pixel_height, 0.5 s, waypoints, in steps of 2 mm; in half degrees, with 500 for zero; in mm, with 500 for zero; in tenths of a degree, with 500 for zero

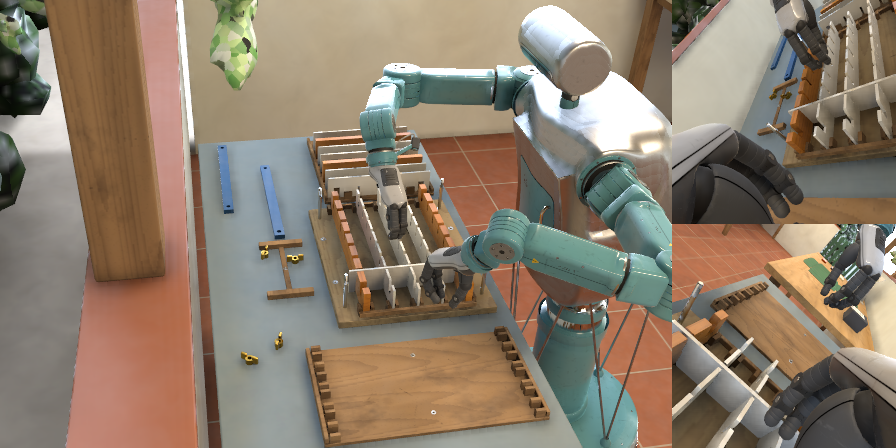R 141 1008 1459, 2 100 -4, 18 -4 -98, 19, tips 15 30 124, 24 63 126, 6 64 125. L 219 965 1180, 0 100 0, 76 1 -65, 16, tips 15 -31 124, 23 -62 126, 6 -62 126. Base. Camera 1933, 1 56 83, 100 -2 0

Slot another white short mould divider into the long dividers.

R375178464501500500501t500499500i500500500m500500500 L445297484500500500501t500500500i500500500 B500500500
